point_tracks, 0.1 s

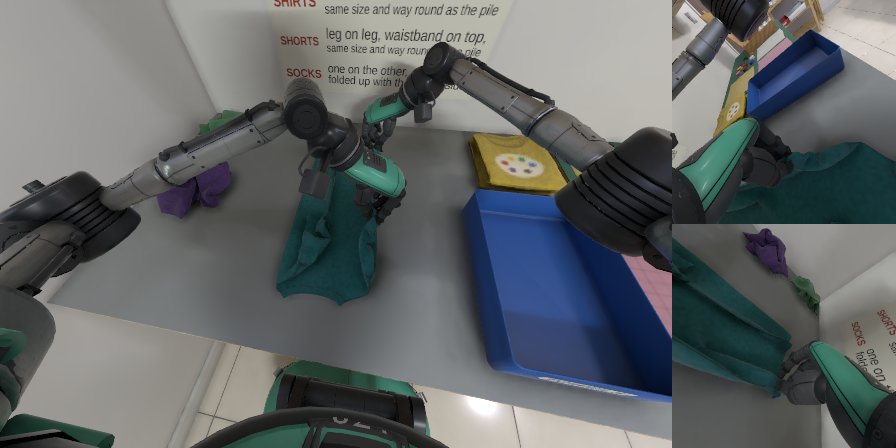R 107 -208 587, 7 45 89, -95 -24 20, 0, tips 17 47 123, 21 61 125, 3 45 124, -12 49 121, -27 51 109. L 73 -14 414, 3 57 82, -100 -2 5, 0, tips 14 -38 124, 22 -50 126, 3 -50 125, -12 -47 122, -27 -49 109. Base. Head 9 43. Camera 429, -3 -57 -82
0: (380.9, 100.8, 0.481)
1: (379.7, 144.2, 0.585)
2: (372.2, 142.9, 0.589)
3: (0.017, 0.047, 0.123)
4: (0.021, 0.061, 0.125)
5: (0.003, 0.045, 0.124)
6: (-0.012, 0.049, 0.121)
7: (-0.027, 0.051, 0.109)
10: (384.2, 164.8, 0.315)
11: (369.0, 215.4, 0.414)
12: (379.9, 215.6, 0.413)
13: (0.014, -0.038, 0.124)
14: (0.022, -0.050, 0.126)
15: (0.003, -0.050, 0.125)
16: (-0.012, -0.047, 0.122)
17: (-0.027, -0.049, 0.109)
base: (0.000, 0.000, 0.000)
head: (0.151, 0.751)

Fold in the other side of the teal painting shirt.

0: (380.4, 100.9, 0.481)
1: (379.4, 144.3, 0.586)
2: (371.7, 143.0, 0.590)
3: (0.019, 0.074, 0.108)
4: (0.021, 0.046, 0.120)
5: (0.005, 0.038, 0.120)
10: (381.2, 165.4, 0.316)
11: (366.7, 215.7, 0.416)
12: (377.6, 216.0, 0.414)
13: (0.019, -0.071, 0.108)
14: (0.019, -0.032, 0.117)
15: (0.005, -0.040, 0.120)
16: (-0.012, -0.048, 0.122)
head: (0.149, 0.750)
